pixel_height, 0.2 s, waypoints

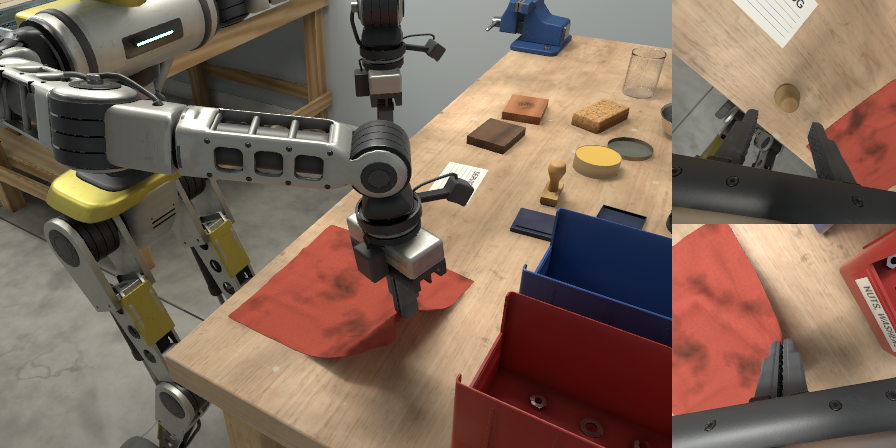R 67 491 516, 17 99 5, 57 -6 -82, 2. L 67 449 869, 4 100 -7, 0 -7 -100, 55. Camera 569, -2 58 81, 100 3 0

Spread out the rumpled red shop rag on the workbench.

R405304077485495507502 L385136120500500500501
